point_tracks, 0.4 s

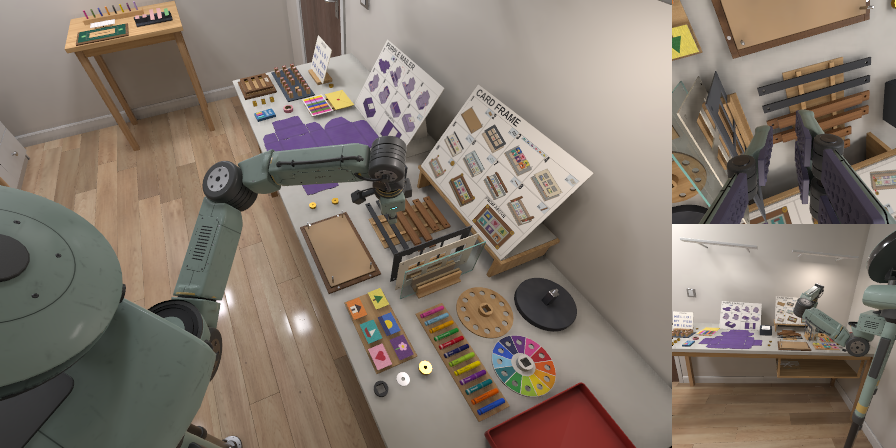R 139 -25 897, 17 39 91, -15 -90 41, 18. Base. Camera 920, -4 -63 -77
0: (388.6, 190.5, 0.788)
1: (391.7, 219.7, 0.889)
2: (388.4, 206.4, 0.905)
base: (0.000, 0.000, 0.000)

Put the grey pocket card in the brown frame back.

0: (405.8, 192.1, 0.774)
1: (404.4, 229.4, 0.862)
2: (398.0, 217.5, 0.883)
